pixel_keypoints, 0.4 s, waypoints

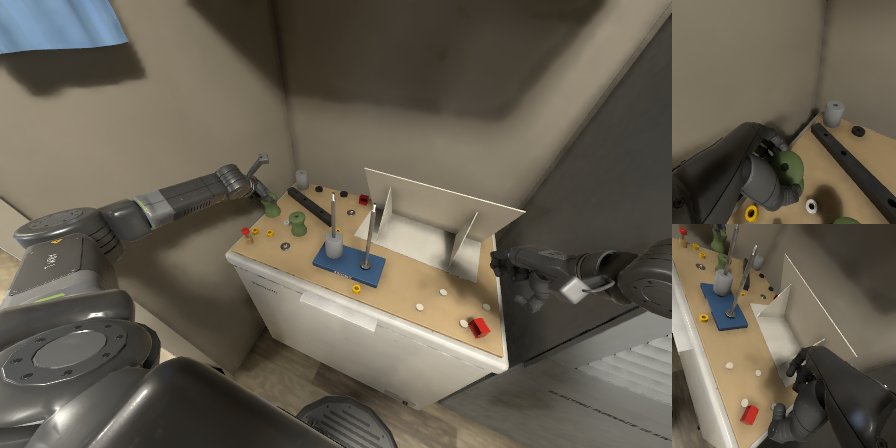R 342 129 452, 0 72 70, -17 -69 71, 26, tips 16 18 107, 17 75 108, 6 43 74, -10 40 66, -21 39 60. L -241 -99 807, 41 42 81, 57 57 -59, 50, tips 16 -15 124, 22 -79 125, 4 -81 125, -13 -76 122, -28 -77 109. Base. Head 23 44. Camera 1481, 0 -72 -70

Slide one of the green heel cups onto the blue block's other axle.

R706537499677611495659577504t500500500i500500500m500500500r500500500l500500500 L424380357452428365449416365t500479496i499512498m501509498r500503499l500500500 B500500500
